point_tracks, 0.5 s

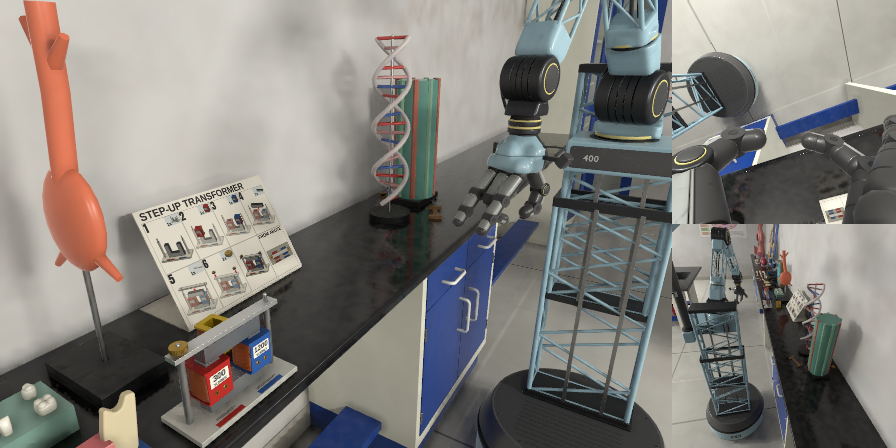R 366 -10 959, 2 94 33, -86 19 -48, 42, tips 0 -34 158, 30 125 157, 0 31 160, -30 125 157. Base. Camera 594, -2 -94 -34
0: (519.2, 160.8, 0.919)
1: (522.6, 215.6, 0.974)
2: (502.4, 221.1, 0.945)
3: (0.000, -0.034, 0.158)
4: (0.030, 0.125, 0.157)
5: (0.000, 0.031, 0.160)
6: (-0.030, 0.125, 0.157)
base: (0.000, 0.000, 0.000)

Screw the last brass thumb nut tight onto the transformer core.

0: (519.2, 160.8, 0.919)
1: (522.6, 215.6, 0.974)
2: (502.3, 221.1, 0.945)
3: (0.000, -0.034, 0.157)
base: (-0.165, 0.000, 0.000)
